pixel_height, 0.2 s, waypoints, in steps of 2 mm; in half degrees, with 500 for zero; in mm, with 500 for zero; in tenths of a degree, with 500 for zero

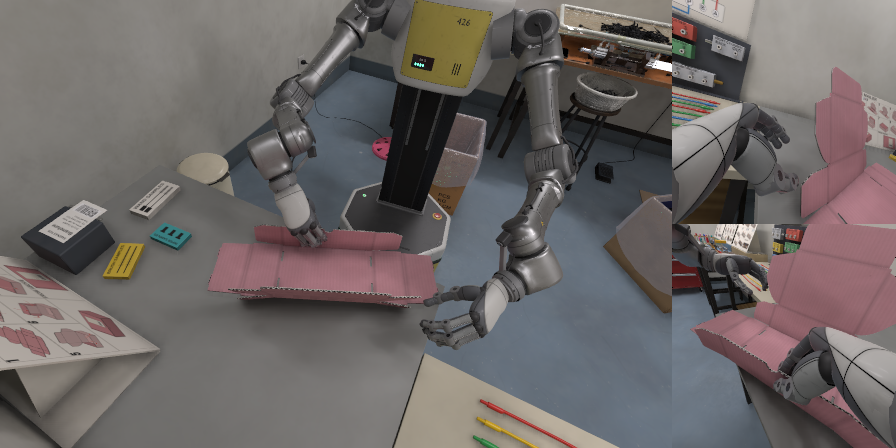R 0 635 541, 41 90 13, 21 4 -98, 0, tips 17 44 133, 23 58 135, 6 56 134, -11 52 131. L 222 603 323, -85 52 12, 26 21 94, 48, tips 13 -19 134, 25 -83 135, 7 -83 136, -11 -83 131. Base. Camera 1484, 5 74 67, 100 -6 0

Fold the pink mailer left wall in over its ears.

R319236421501501500500t502529486i498482492m500494496r500497498 L426316437500500500499t500500500i500500500m500501500r500500500 B499500500
